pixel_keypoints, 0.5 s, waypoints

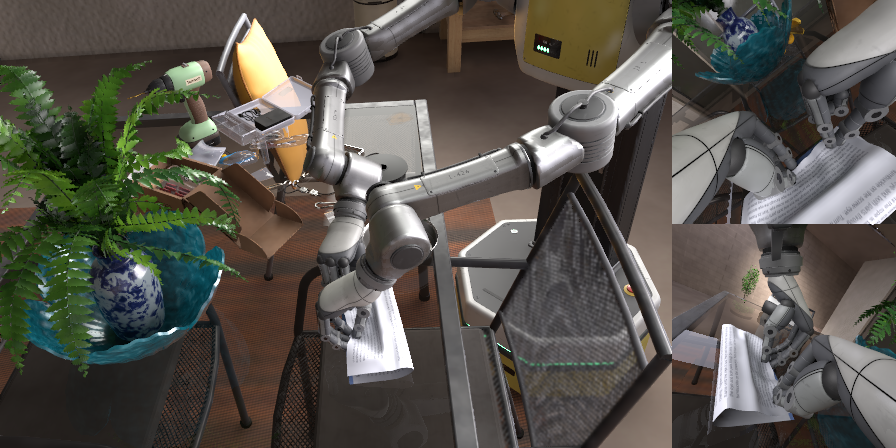R 24 138 1154, 9 96 26, -47 27 -84, 0, tips 18 48 134, 22 57 136, 7 49 68, -11 46 61. L 25 186 1085, 18 78 60, 98 -13 -13, 1, tips 17 -42 134, 26 -59 136, 7 -60 135, -11 -59 131. Camera 1554, -8 -78 -61

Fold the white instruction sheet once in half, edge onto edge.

R507521503515612503510618503t501511496i499482492m500500500r500500500 L503556465528633466506637468t498509500i499493499m500493500r500493500
